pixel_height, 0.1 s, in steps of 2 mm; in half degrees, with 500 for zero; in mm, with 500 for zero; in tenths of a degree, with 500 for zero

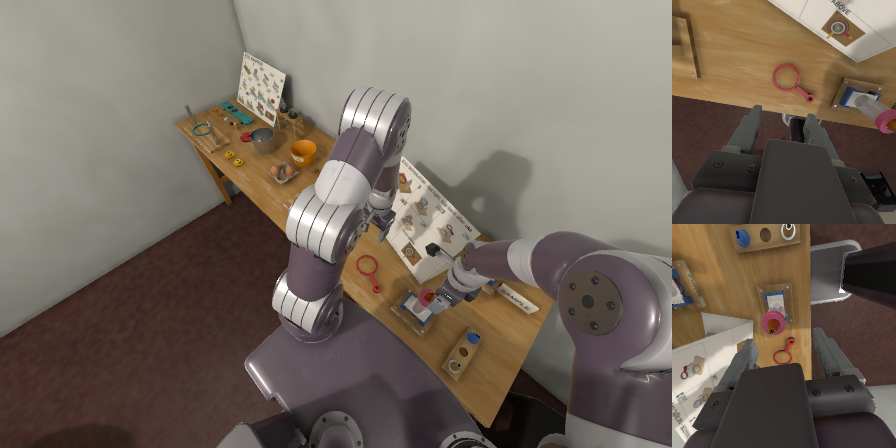R 283 648 211, 1 100 1, -67 1 -74, 80. L 123 681 436, 0 100 0, 70 0 -71, 62. Base. Camera 1733, 0 83 56, 100 0 0

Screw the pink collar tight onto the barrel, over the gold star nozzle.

R442297544499500500500 L373230526 B500500500
